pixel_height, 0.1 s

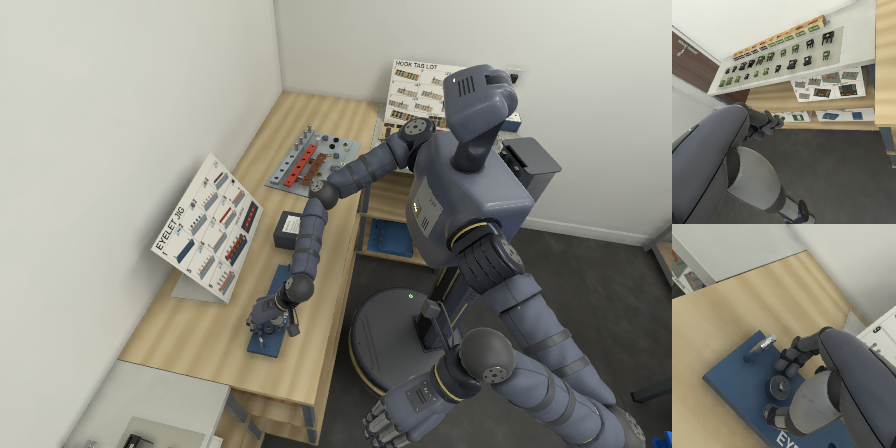R -176 956 414, 0 100 0, -100 0 -8, 40, tips 15 19 124, 23 74 125, 6 74 125, -10 41 65, -22 39 59. L 125 674 141, 0 100 0, 91 0 42, 96, tips 15 12 123, 21 -106 124, 4 -106 125, -13 -107 122, -28 -104 102. Base. Camera 990, 2 76 65, 100 -2 0

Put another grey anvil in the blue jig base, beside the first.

R267327035500500500501t500500500i500500500m500499500r500499501l501500501 L396409316 B500500500
